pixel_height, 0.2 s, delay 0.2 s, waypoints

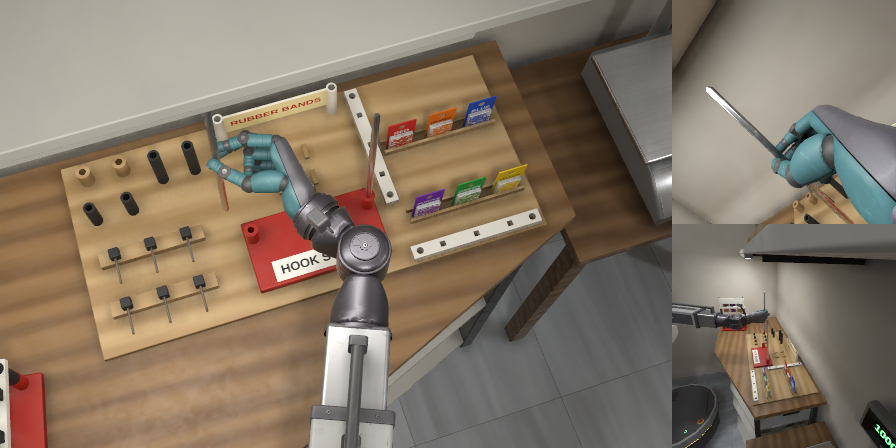R -146 1020 492, -99 5 11, 10 -5 99, 5, tips 16 41 122, 21 61 121, 3 60 122, -9 31 78, -19 32 71. Camera 1324, 1 93 37, 100 -1 0

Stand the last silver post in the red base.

R240177264499500500495t501514494i500494499m501494498r500500500l500500500
